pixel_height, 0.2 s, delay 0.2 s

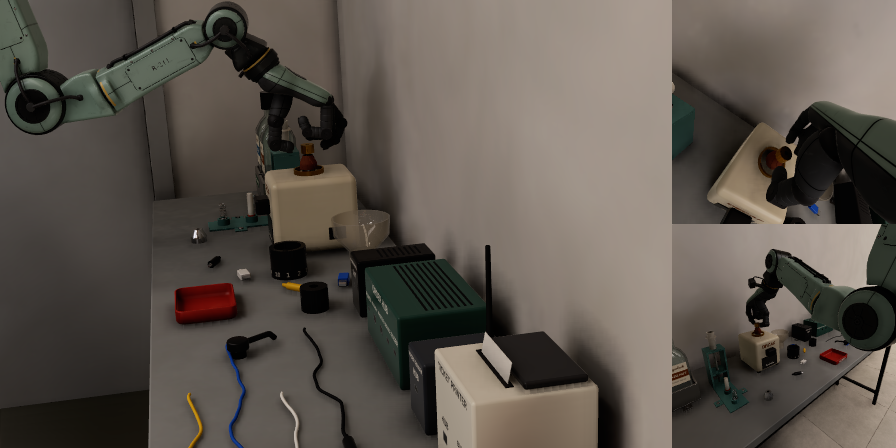R -71 356 1721, 0 100 0, 99 0 16, 28, tips 22 23 129, 22 88 131, 8 52 90, -14 49 80. Camera 528, -2 27 96, 100 6 0

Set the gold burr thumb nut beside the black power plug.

R307151172500500500493t500504500i500492500m500500500r500500500
